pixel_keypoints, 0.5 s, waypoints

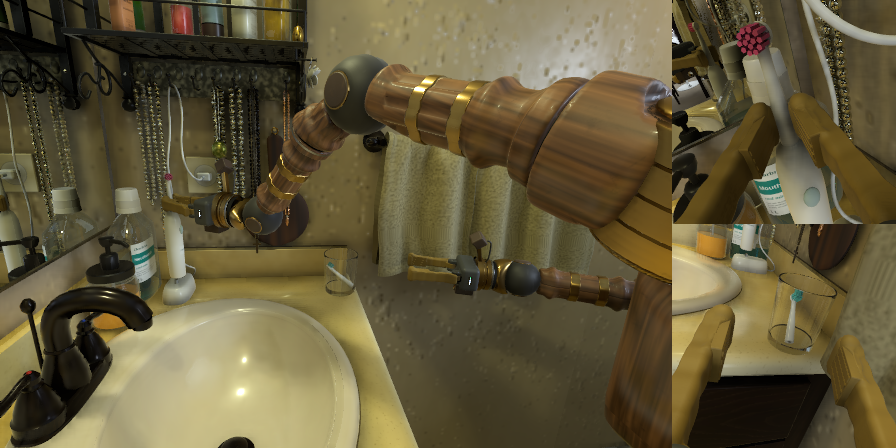R 169 91 744, -98 -9 18, 19 -26 95, 64. L -329 -43 707, -93 -13 33, 36 -26 90, 9. Camera 377, 3 -96 -27

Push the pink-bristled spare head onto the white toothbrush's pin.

R636572500578574500577552500 L386480506342467502332471510
